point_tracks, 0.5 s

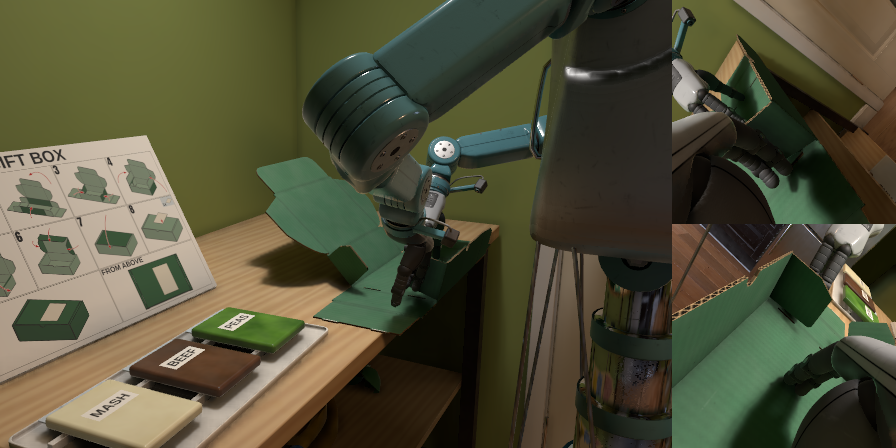R 177 74 1218, -3 98 22, -49 18 -85, 96, tips 15 -13 122, 21 106 124, 4 106 125. L 112 107 1002, -19 92 33, -43 22 -88, 62, tips 15 -8 124, 22 -86 125, 4 -85 126. Base. Camera 1181, 0 -97 -24
0: (428.4, 200.5, 1.192)
1: (435.1, 253.9, 1.268)
2: (413.7, 267.3, 1.169)
3: (0.015, -0.013, 0.122)
4: (0.021, 0.106, 0.124)
5: (0.004, 0.106, 0.125)
10: (421.9, 220.7, 0.962)
11: (395.6, 297.5, 0.965)
12: (412.4, 281.4, 1.038)
13: (0.015, -0.008, 0.124)
14: (0.022, -0.086, 0.125)
15: (0.004, -0.085, 0.126)
base: (0.000, 0.000, 0.000)

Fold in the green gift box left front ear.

0: (428.8, 208.0, 1.194)
1: (436.1, 260.2, 1.269)
2: (416.1, 274.9, 1.176)
3: (0.014, -0.007, 0.123)
5: (0.003, 0.097, 0.128)
10: (425.6, 215.2, 0.999)
11: (400.3, 289.2, 1.002)
12: (416.2, 274.2, 1.075)
14: (0.021, -0.085, 0.125)
15: (0.003, -0.086, 0.125)
